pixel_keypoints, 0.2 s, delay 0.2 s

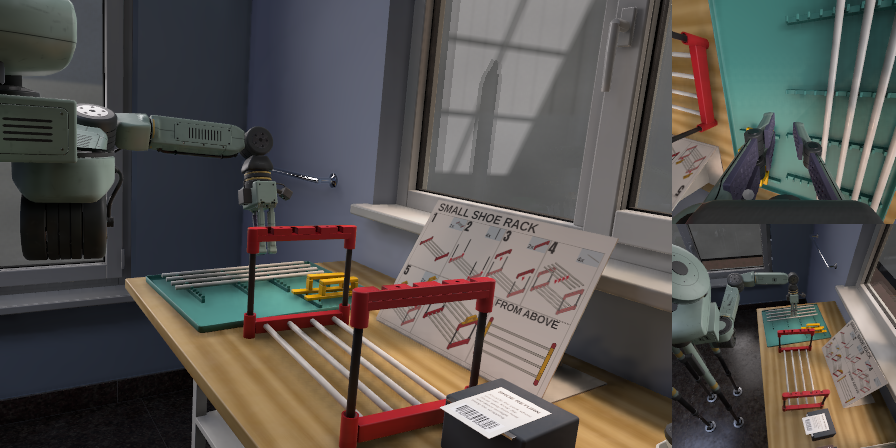R -169 53 1281, 9 99 -11, -54 14 83, 23. Base. Camera 1200, 7 -98 -18

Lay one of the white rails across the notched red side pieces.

R423468511425545536417539535 B500500500
